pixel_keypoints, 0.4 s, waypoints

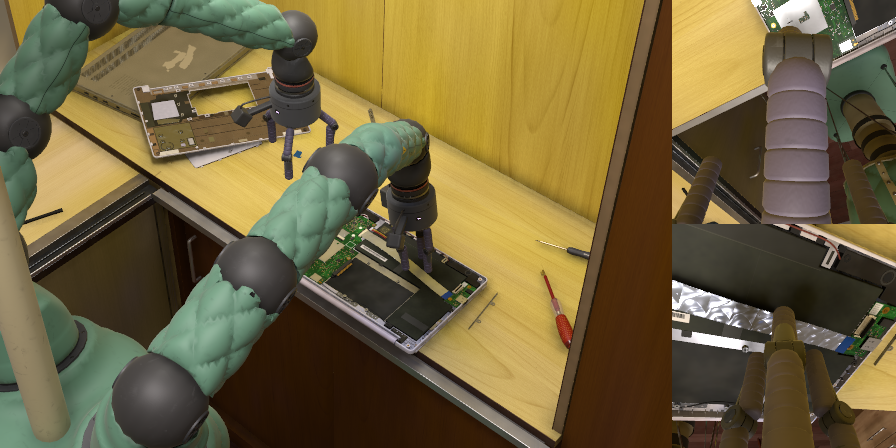R 144 63 1956, 13 80 58, 97 -22 9, 33. L -66 -116 1899, 0 72 69, 74 46 -49, 102. Camera 1450, -1 -72 -69

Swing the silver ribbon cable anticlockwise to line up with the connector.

R572479509564567508593556508 L458313500487421500435374500
